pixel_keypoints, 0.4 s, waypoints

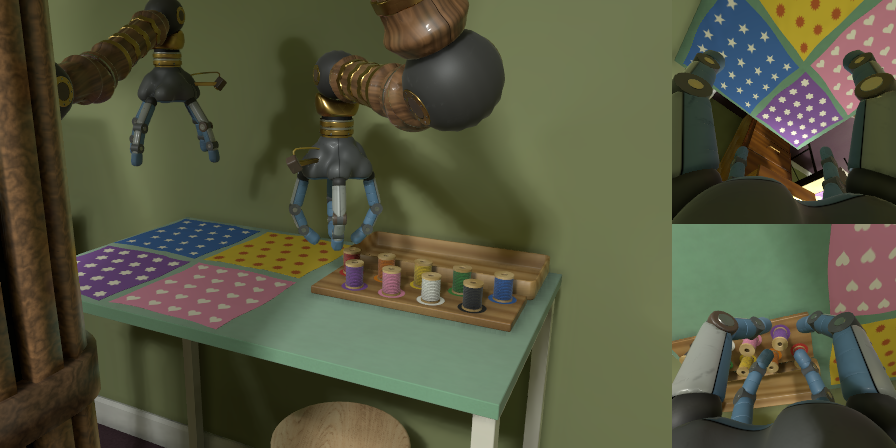R -1 19 1145, -1 96 27, -9 -27 96, 55, tips 0 -38 179, 38 0 179, 0 37 179, -37 0 179. L -356 -160 1379, -1 96 26, 89 12 -43, 195, tips 0 110 179, 110 0 179, 0 -110 179, -110 0 179. Base. Camera 1232, 0 -96 -27

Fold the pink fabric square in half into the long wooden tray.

R487416487486524484489505490t500498500i502500500m500502500r497500500 L334307500377396500301385500 B500500500
